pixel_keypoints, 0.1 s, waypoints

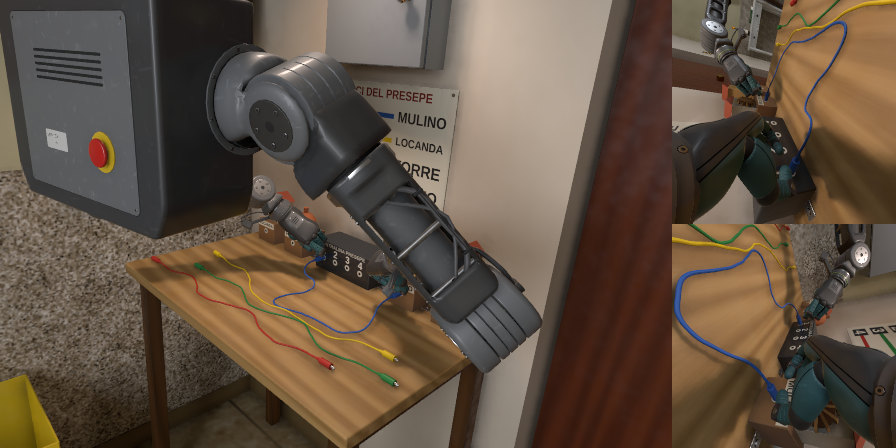R 134 148 1121, 42 61 68, -69 -27 67, 10, tips 18 30 107, 18 65 108, 6 44 72, -10 40 66. L -53 76 1302, 42 60 68, -69 -28 67, 9, tips 18 -30 106, 18 -65 108, 6 -43 72, -10 -41 65. Base. Camera 1308, 6 -95 -32

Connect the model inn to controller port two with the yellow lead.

R531545468560603447551592458t499498500i499502500m500500502r500500500 L439488497449524505461529507t500502500i500499500m500500502r500500500 B500500500
